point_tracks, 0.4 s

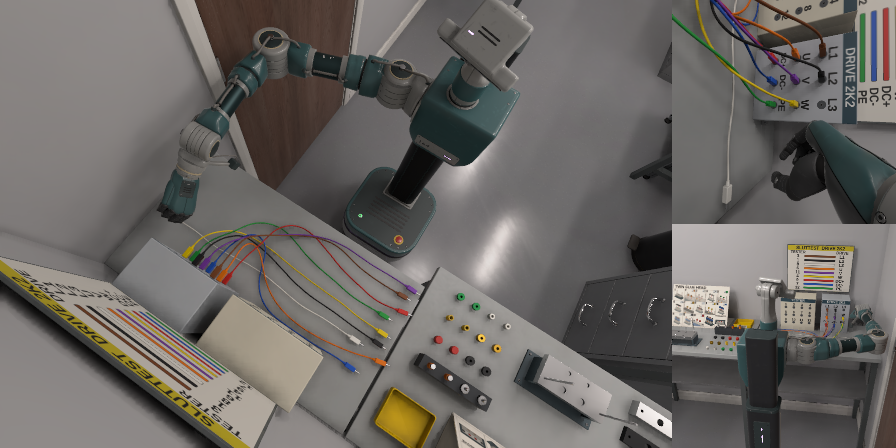R -429 -33 911, -71 30 63, 14 95 -29, 9, tips 15 29 124, 15 64 125, 6 43 73, -10 41 65, -22 39 59. Base. Camera 1003, 6 -29 -95
0: (192.0, 194.4, 0.835)
1: (171.3, 205.4, 0.915)
2: (171.3, 215.8, 0.906)
3: (0.015, 0.029, 0.124)
4: (0.015, 0.064, 0.125)
5: (0.006, 0.043, 0.073)
6: (-0.010, 0.041, 0.065)
7: (-0.022, 0.039, 0.059)
base: (0.000, 0.000, 0.000)

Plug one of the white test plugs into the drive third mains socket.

0: (181.8, 204.6, 0.872)
1: (167.8, 202.8, 0.963)
2: (163.2, 212.2, 0.954)
5: (0.006, 0.043, 0.074)
7: (-0.021, 0.039, 0.059)
